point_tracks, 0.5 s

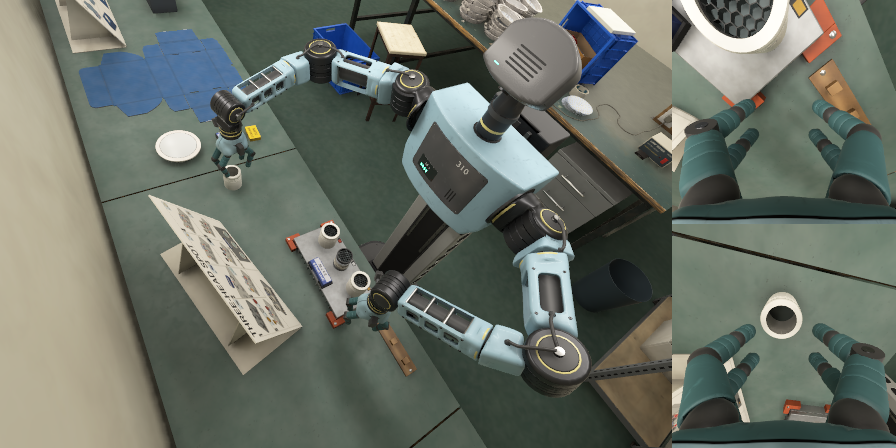R -320 -186 1032, -19 52 84, 73 -50 47, 58, tips 18 -37 131, 19 37 131, -19 37 131, -19 -37 131. L 74 256 896, -20 51 84, 96 26 7, 58, tips 19 37 131, 19 -38 132, -19 -38 131, -19 38 131. Base. Camera 944, 19 -51 -84
0: (230.3, 135.7, 0.932)
1: (222.3, 169.2, 1.013)
2: (244.0, 158.8, 1.050)
3: (0.018, -0.037, 0.131)
4: (0.019, 0.037, 0.131)
5: (-0.019, 0.037, 0.131)
6: (-0.019, -0.037, 0.131)
10: (375.5, 303.6, 0.795)
11: (375.8, 320.4, 0.899)
12: (348.3, 313.5, 0.893)
13: (0.019, 0.037, 0.131)
14: (0.019, -0.038, 0.132)
15: (-0.019, -0.038, 0.131)
16: (-0.019, 0.038, 0.131)
base: (0.000, 0.000, 0.000)

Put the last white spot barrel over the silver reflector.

0: (226.3, 134.1, 0.936)
1: (219.0, 168.1, 1.017)
2: (239.7, 156.6, 1.056)
10: (375.5, 303.7, 0.795)
11: (375.8, 320.4, 0.898)
12: (348.4, 313.6, 0.893)
13: (0.019, 0.038, 0.131)
